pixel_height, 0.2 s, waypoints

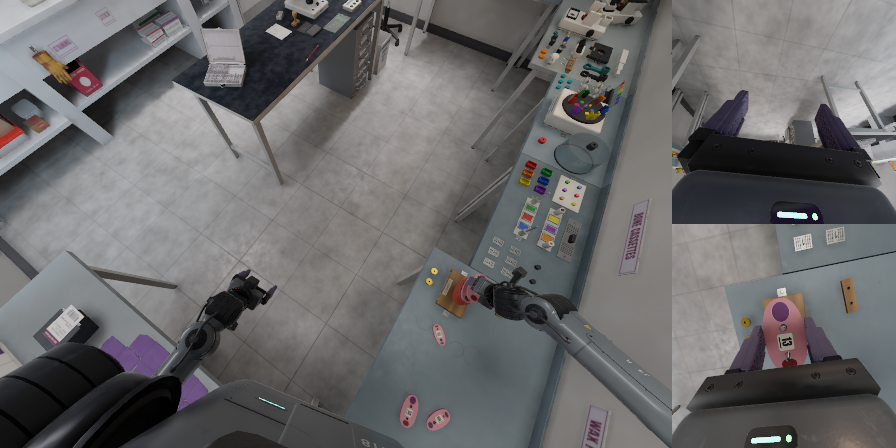R 485 811 91, 23 93 30, 84 -3 -55, 55. L -254 800 103, 9 90 43, -86 -15 48, 94. Base. Camera 984, 0 93 36, 100 0 0

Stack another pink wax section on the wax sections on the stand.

R476285153499500505490 L259281183 B500500500
